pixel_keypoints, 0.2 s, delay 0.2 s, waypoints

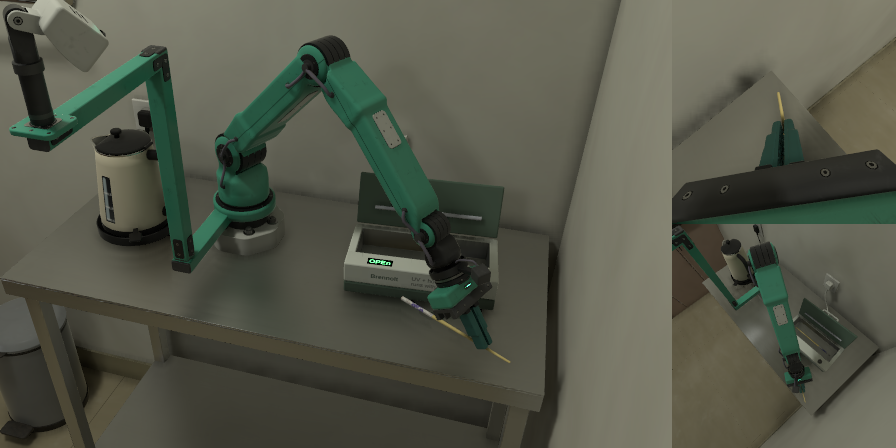R 257 204 1141, 43 89 13, -69 42 -59, 4. Camera 852, 1 -83 -56

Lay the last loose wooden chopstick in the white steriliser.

R612537510641621514637629515
